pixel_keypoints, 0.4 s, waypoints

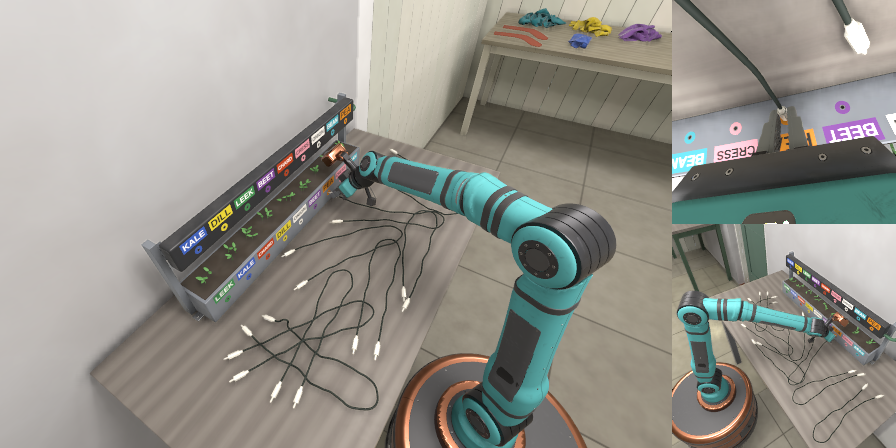R -2 -108 1191, -55 27 79, -53 62 -58, 12. Camera 833, -2 -69 -72

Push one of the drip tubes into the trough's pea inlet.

R515431504497448501494452507
